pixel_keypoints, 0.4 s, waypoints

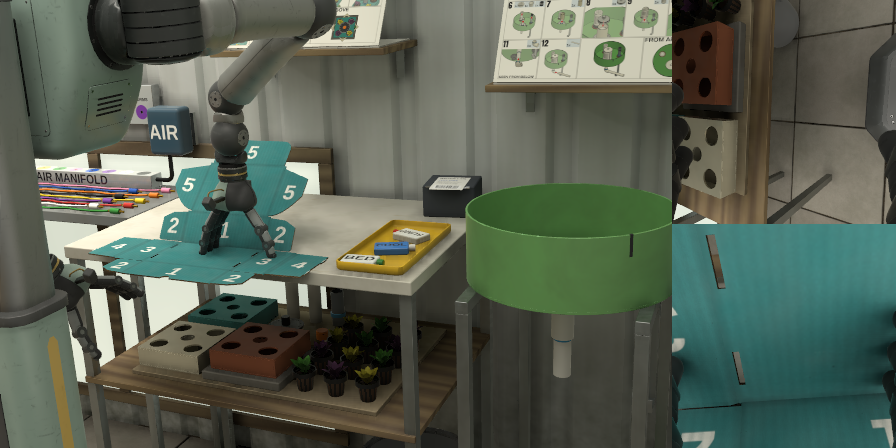R -201 49 1807, 5 96 28, -90 -8 43, 126, tips 0 -76 144, 23 75 147, 0 74 147, -23 74 146. L -429 187 1678, 63 63 45, -35 75 -56, 124, tips 0 72 145, 23 -70 147, 0 -70 147, -23 -70 147. Base. Camera 1371, -6 -96 -28

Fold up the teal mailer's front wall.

R398456501432545501376536499t500505502i500497501m500497500r500496501 L242561512274653516303581506t500486500i500516500m500516500r500516500 B500500500
